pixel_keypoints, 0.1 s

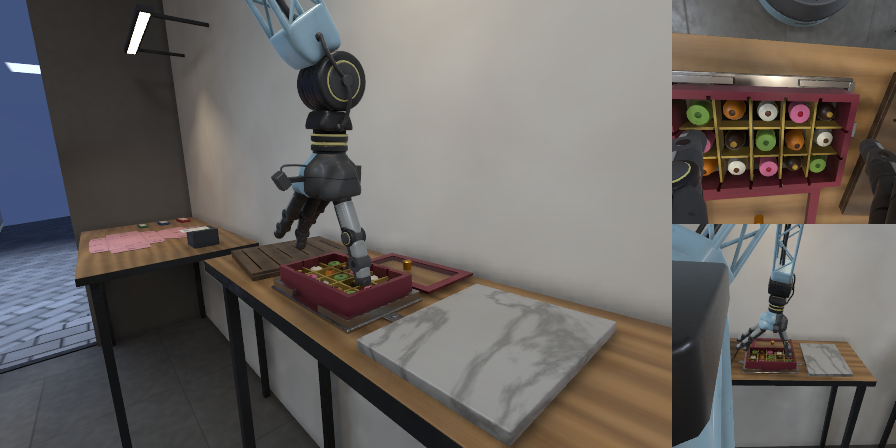R -15 52 583, -2 96 29, -60 -24 76, 152, tips 0 -93 176, 30 123 159, 0 91 178, -30 125 156. Camera 232, -6 -98 -18

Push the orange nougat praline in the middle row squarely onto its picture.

R483446481512574484457527481t500500500i500502498m500499500r500500500
